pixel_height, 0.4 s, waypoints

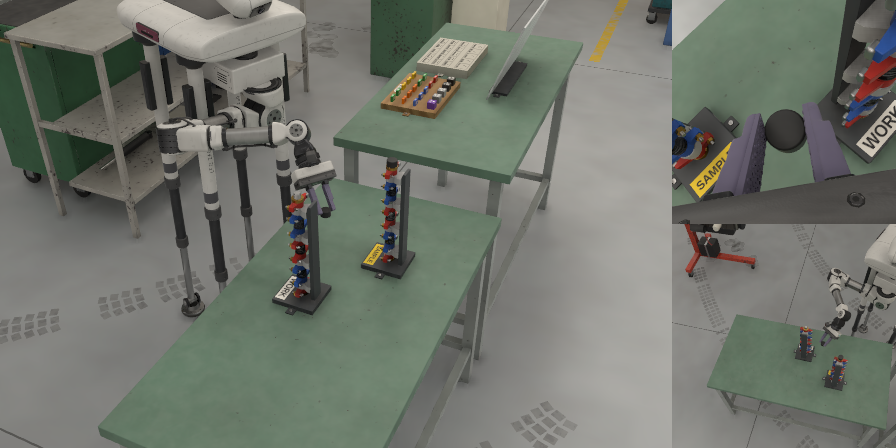R -49 1127 1664, 33 71 -63, -89 0 -46, 29. Base. Camera 1354, -1 58 82, 100 2 0

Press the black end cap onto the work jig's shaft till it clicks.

R305162385500544500471 B500500500
